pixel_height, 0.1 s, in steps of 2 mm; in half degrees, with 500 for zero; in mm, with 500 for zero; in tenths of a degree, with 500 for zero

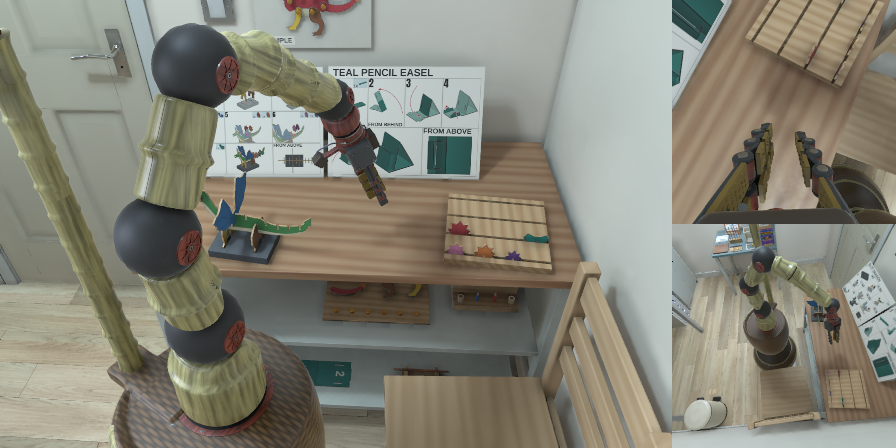R 66 798 1041, 34 93 13, 35 0 -94, 28. Base. Camera 1691, -2 65 76, 100 4 0

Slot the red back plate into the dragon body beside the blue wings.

R400194442502518493500 B500500500
